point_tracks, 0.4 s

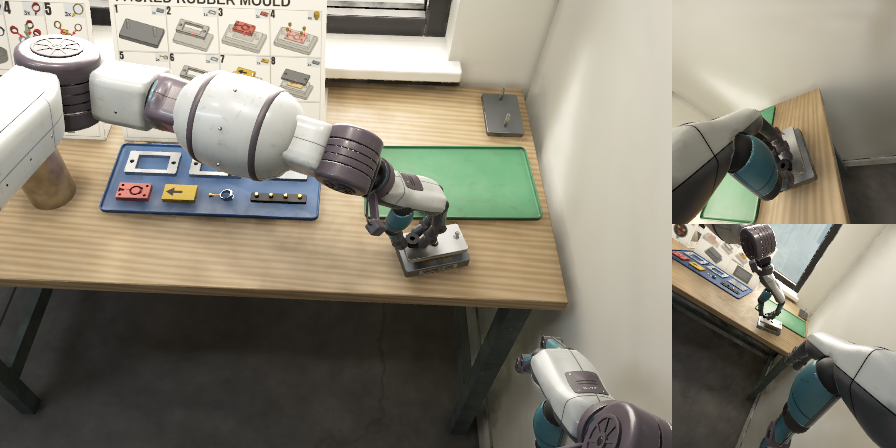R 247 241 750, -1 61 80, 10 -79 60, 119, tips 21 -14 152, 30 130 154, 6 130 155. L 130 24 1050, -2 59 80, -93 29 -23, 15, tips 22 -41 152, 34 -76 154, 8 -76 154. Base. Camera 916, 1 -61 -79
0: (565.0, 378.8, 0.655)
1: (540.7, 476.5, 0.708)
2: (529.2, 365.3, 0.792)
3: (0.021, -0.014, 0.152)
4: (0.030, 0.130, 0.154)
5: (0.006, 0.130, 0.155)
10: (419.0, 193.0, 0.954)
11: (400.9, 240.0, 1.046)
12: (419.1, 234.1, 1.054)
13: (0.022, -0.041, 0.152)
14: (0.034, -0.076, 0.154)
15: (0.008, -0.076, 0.154)
base: (0.000, 0.000, 0.000)

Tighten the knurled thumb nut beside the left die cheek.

0: (565.1, 378.9, 0.654)
1: (540.9, 476.7, 0.708)
2: (529.4, 365.5, 0.792)
10: (418.7, 190.2, 0.954)
11: (404.5, 234.5, 1.051)
12: (416.3, 236.4, 1.048)
13: (0.023, -0.051, 0.150)
14: (0.033, -0.071, 0.152)
15: (0.009, -0.071, 0.152)
